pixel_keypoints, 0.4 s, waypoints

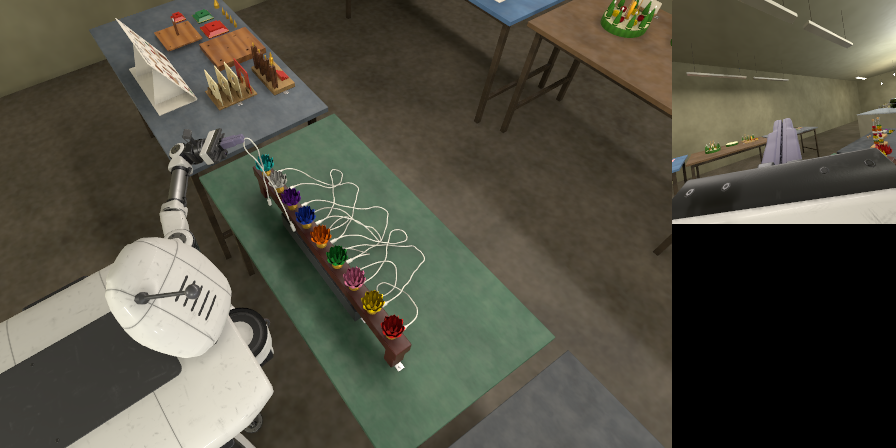R -294 -260 1403, 91 -17 -38, -11 78 -62, 1. Base. Camera 2248, -2 -57 -82

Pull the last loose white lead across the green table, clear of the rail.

R384334421416320404416324410 B500500500
